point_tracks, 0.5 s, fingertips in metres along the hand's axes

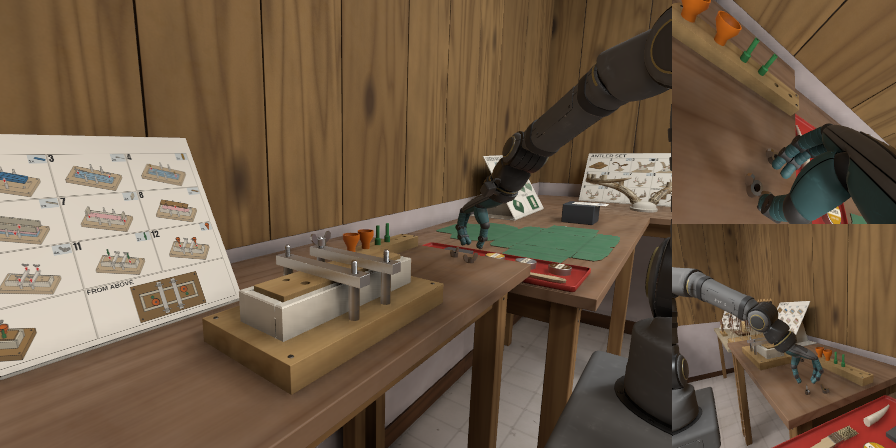R 293 38 830, 1 98 18, -41 -16 90, 27, tips 13 20 104, 20 59 105, 6 59 105. Base. Camera 238, -1 -98 -18
0: (474.8, 184.6, 0.808)
1: (479.9, 242.9, 0.809)
2: (464.0, 238.5, 0.851)
3 thumb: (0.013, 0.020, 0.104)
4 index: (0.020, 0.059, 0.105)
5 middle: (0.006, 0.059, 0.105)
base: (0.000, 0.000, 0.000)

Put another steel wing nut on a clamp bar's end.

0: (473.4, 200.1, 0.815)
1: (478.5, 257.9, 0.816)
2: (462.8, 252.7, 0.858)
